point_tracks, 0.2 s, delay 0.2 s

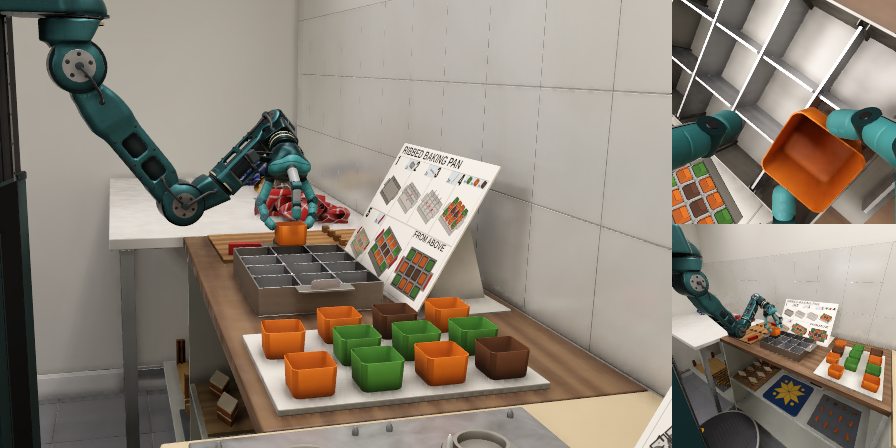R -89 -10 1562, 11 96 -27, -25 29 93, 68, tips 0 -42 152, 37 21 152, -37 21 152. Base. Camera 424, 2 -98 -20
0: (285.8, 162.8, 1.594)
1: (295.4, 211.7, 1.521)
2: (287.0, 224.4, 1.603)
3: (0.000, -0.042, 0.152)
4: (0.037, 0.021, 0.152)
5: (-0.037, 0.021, 0.152)
base: (0.000, 0.000, 0.000)

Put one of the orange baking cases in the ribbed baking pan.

0: (285.7, 163.5, 1.596)
1: (295.2, 212.8, 1.525)
2: (287.0, 224.8, 1.604)
4: (0.035, 0.021, 0.152)
5: (-0.034, 0.019, 0.152)
